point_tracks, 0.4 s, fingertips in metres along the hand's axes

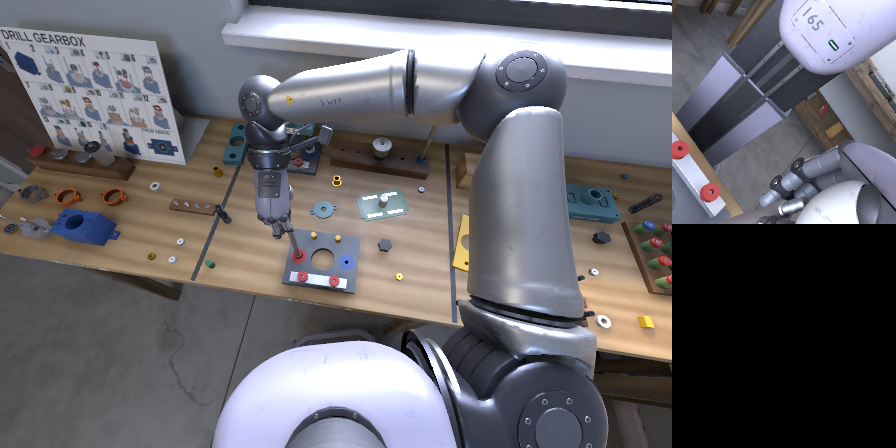R -90 -3 483, 1 44 90, -5 90 -44, 2, tips 12 32 104, 20 48 105, 4 46 104, -9 36 47. Base. Head -6 63. Camera 617, 0 -45 -89
0: (271.2, 183.8, 0.375)
1: (286.7, 215.8, 0.488)
2: (285.1, 226.8, 0.478)
3 thumb: (0.012, 0.032, 0.104)
4 index: (0.020, 0.048, 0.105)
5 middle: (0.004, 0.046, 0.104)
6 ring: (-0.009, 0.036, 0.047)
base: (0.000, 0.000, 0.000)
head: (-0.100, 1.098)

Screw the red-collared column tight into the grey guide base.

0: (272.6, 183.2, 0.375)
1: (291.7, 219.4, 0.484)
2: (281.5, 223.8, 0.480)
3 thumb: (0.018, 0.048, 0.098)
4 index: (0.018, 0.038, 0.101)
5 middle: (0.005, 0.043, 0.102)
6 ring: (-0.009, 0.036, 0.046)
head: (-0.099, 1.096)
